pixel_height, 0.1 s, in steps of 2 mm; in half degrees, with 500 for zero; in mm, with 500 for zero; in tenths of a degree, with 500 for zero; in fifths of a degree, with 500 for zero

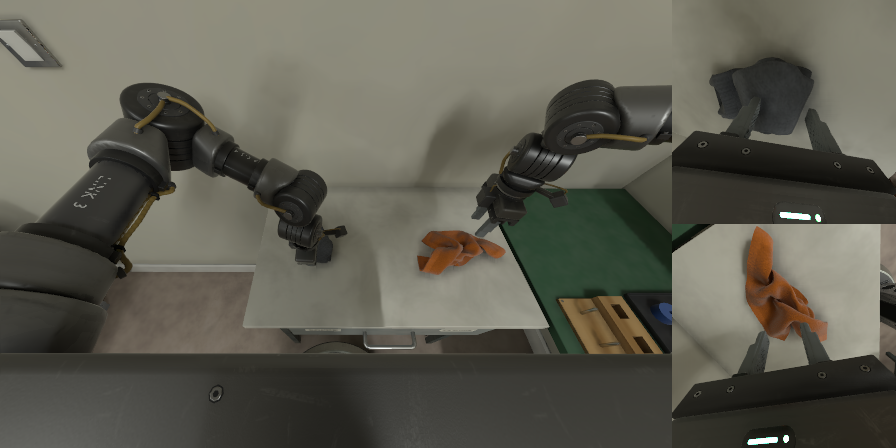R 367 469 330, 0 100 0, -17 0 -98, 44. L -70 583 313, 2 97 25, -5 25 -97, 63. Base. Head 0 55. Camera 1422, 0 82 57, 100 0 0

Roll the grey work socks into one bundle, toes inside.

R478223476 L312252411501500500493
